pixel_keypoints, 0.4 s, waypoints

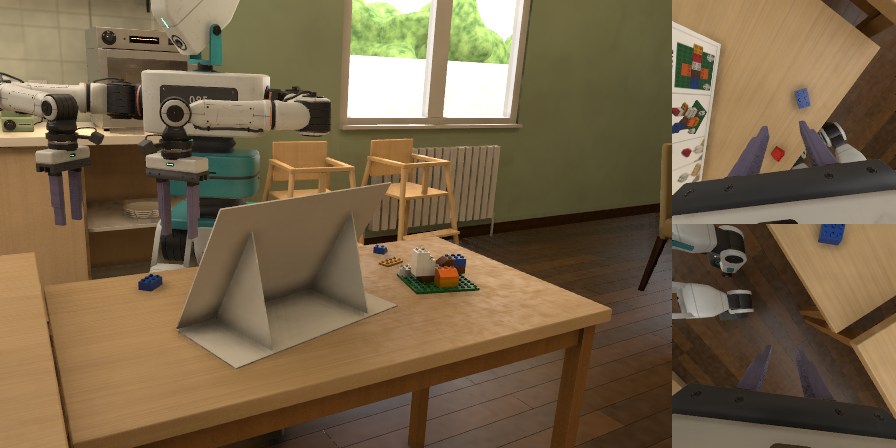R -640 -16 1377, -4 97 26, -25 24 -94, 46. L -345 15 1268, -4 96 27, -94 -13 33, 56. Base. Camera 482, 4 -97 -26

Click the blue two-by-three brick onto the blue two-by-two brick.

R230415500243484500224493500 L310466495298543491329549497 B500500500
